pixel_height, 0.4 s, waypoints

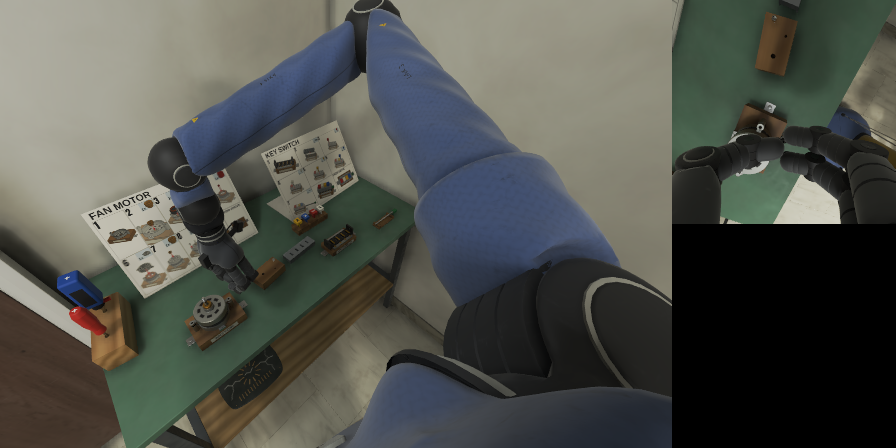R -267 597 405, 1 100 0, 90 -1 -43, 0, tips 0 -11 159, 15 9 160, -15 7 160. Base. Camera 757, 0 69 73, 100 0 0

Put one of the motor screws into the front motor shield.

R199303158500557500500t500501500i500498500m500500500
